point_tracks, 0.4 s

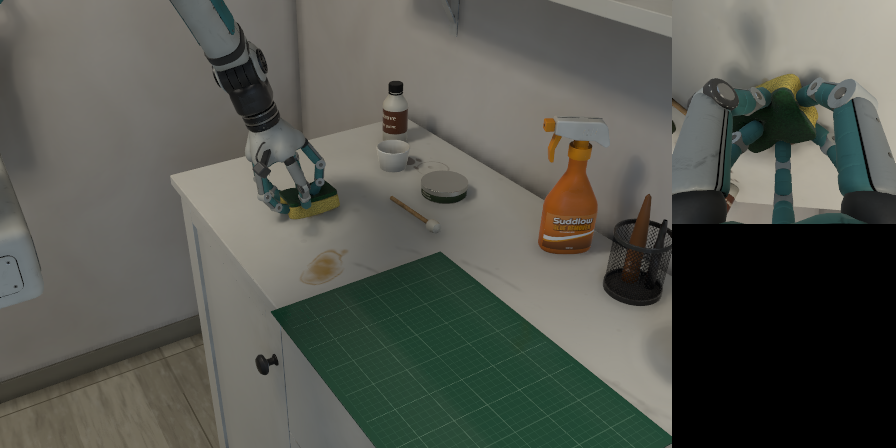R -70 -52 1274, 33 77 54, -48 -36 80, 49, tips 0 -33 147, 32 -11 146, 18 26 146, -20 25 146, -28 -10 145. Camera 648, -2 -85 -52
0: (270.1, 136.9, 1.209)
1: (304.1, 200.2, 1.247)
2: (287.1, 187.4, 1.301)
3: (0.000, -0.033, 0.147)
4: (0.032, -0.011, 0.146)
5: (0.018, 0.026, 0.146)
6: (-0.020, 0.025, 0.146)
7: (-0.028, -0.010, 0.145)

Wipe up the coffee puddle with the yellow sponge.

0: (256.0, 125.8, 1.254)
1: (287.4, 186.2, 1.298)
2: (274.5, 176.4, 1.342)
3: (0.000, -0.029, 0.146)
4: (0.028, -0.010, 0.145)
5: (0.018, 0.024, 0.145)
6: (-0.017, 0.024, 0.145)
7: (-0.028, -0.009, 0.145)
